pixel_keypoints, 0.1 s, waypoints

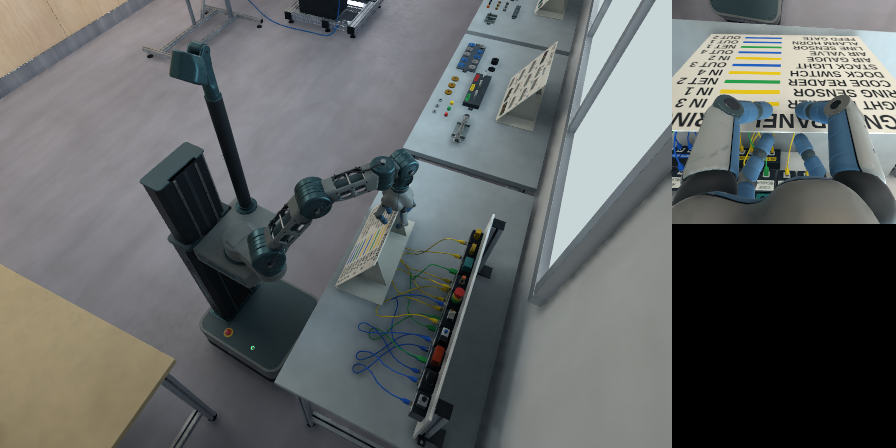R 203 -23 1400, 1 59 80, 93 -31 22, 48, tips 0 -34 157, 33 0 157, 0 33 157, -34 0 158. Base. Camera 1385, -1 -59 -81

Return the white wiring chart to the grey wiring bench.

R559437470545478471565467473t500500500i499500500m500500500r500500500 B500500500
